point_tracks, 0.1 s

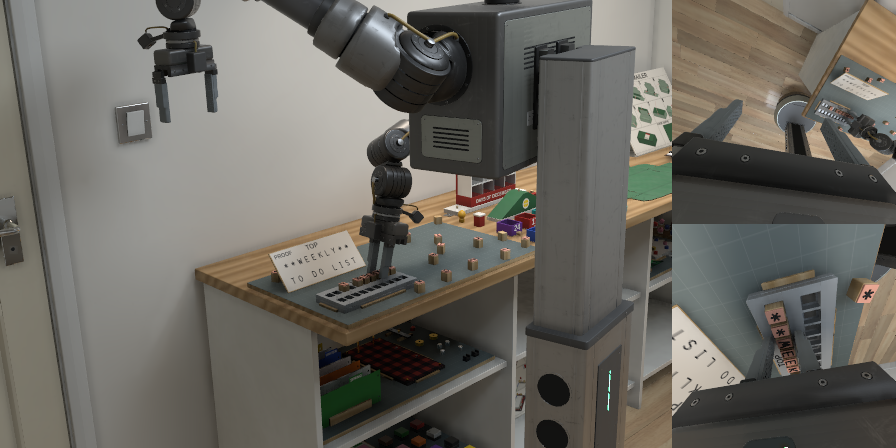R 96 108 2015, -14 98 13, 65 19 -73, 30. L -282 -217 1685, 4 95 29, 63 -26 74, 110. Base. Camera 750, -4 -95 -30
0: (384.5, 218.8, 1.999)
1: (369.3, 267.5, 2.033)
2: (384.2, 272.6, 1.997)
10: (182.2, 46.8, 1.650)
11: (212.8, 104.7, 1.733)
12: (162.1, 115.7, 1.638)
base: (0.000, 0.000, 0.000)

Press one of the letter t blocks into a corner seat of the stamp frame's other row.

0: (384.6, 216.7, 1.996)
1: (369.3, 265.5, 2.030)
2: (384.2, 270.6, 1.994)
10: (182.5, 46.6, 1.649)
11: (213.1, 104.6, 1.732)
12: (162.4, 115.5, 1.637)
